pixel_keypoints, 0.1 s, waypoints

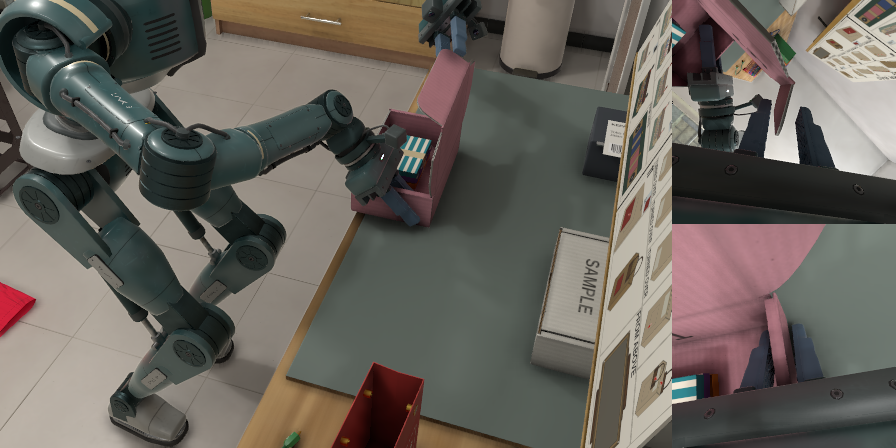R 122 -19 1250, 65 69 33, -32 64 -70, 19. L 185 -268 1260, -3 80 -60, 51 -51 -69, 26. Base. Camera 851, 0 -75 -67

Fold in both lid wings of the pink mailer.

R527396494581461496571493487 L613158507626213509608241508 B500500500
